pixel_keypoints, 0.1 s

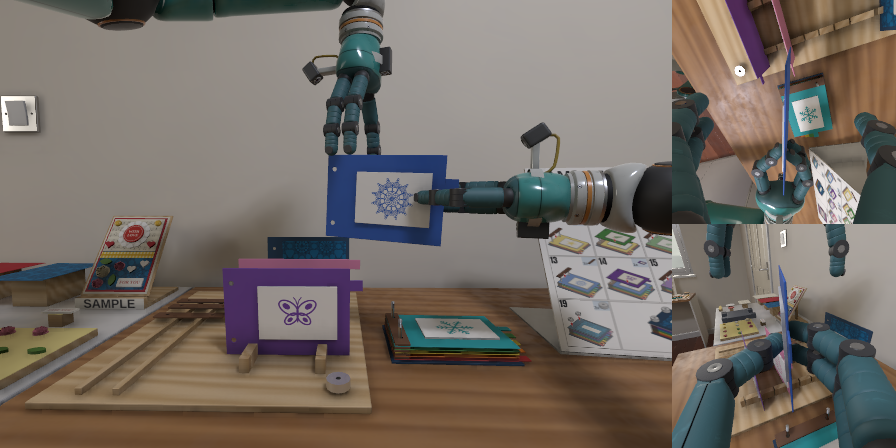R 119 -34 422, -92 -3 39, 39 -7 92, 0, tips 0 -7 146, 12 9 146, -12 10 147. L 33 -98 450, -1 100 3, 38 -3 92, 126, tips 0 72 145, 12 -72 146, -12 -72 146. Base. Head 36 4. Camera 213, 0 -100 -8

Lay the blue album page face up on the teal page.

R699460500590459495592459505t500513494i500490496m500490496 L523244498538391498503359498t500500500i500501500m500500500 B500500500
